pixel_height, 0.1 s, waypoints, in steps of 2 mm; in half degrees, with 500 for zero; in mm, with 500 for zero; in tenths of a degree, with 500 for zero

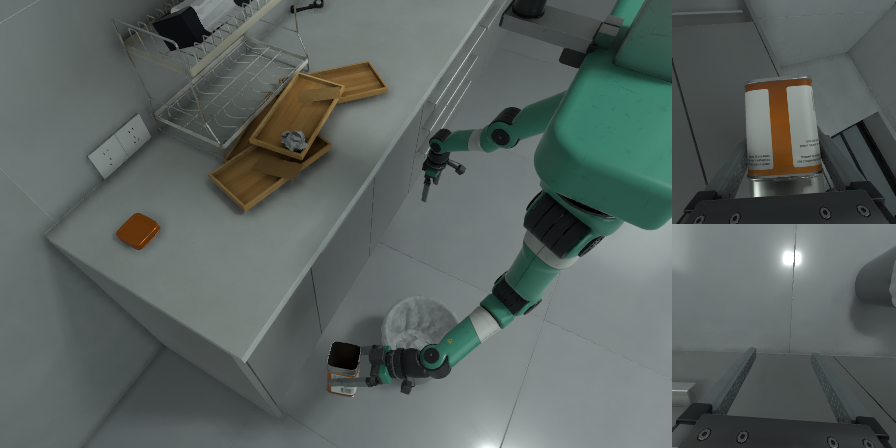R 298 1237 959, 0 100 0, -55 0 -83, 80. L -29 1090 300, -91 40 6, -21 -32 -92, 74. Base. Camera 1672, -2 83 55, 100 3 0

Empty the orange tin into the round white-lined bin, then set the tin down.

R429189218 L358368257486494499490 B500500500
